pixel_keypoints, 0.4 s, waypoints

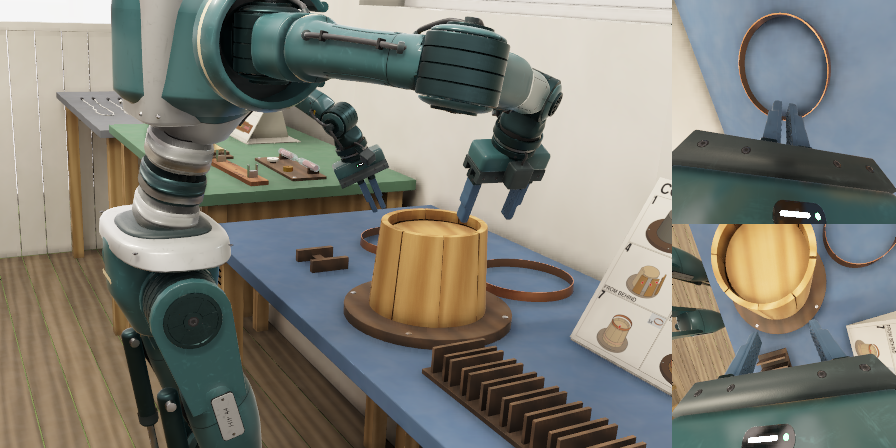R 229 -19 1220, -19 76 63, 93 -6 35, 68. L 90 -43 1757, 40 85 34, -91 42 2, 8. Base. Camera 1330, 4 -96 -28

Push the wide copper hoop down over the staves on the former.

R679386499625484495674476502 L519407504533482504548473504 B501500500
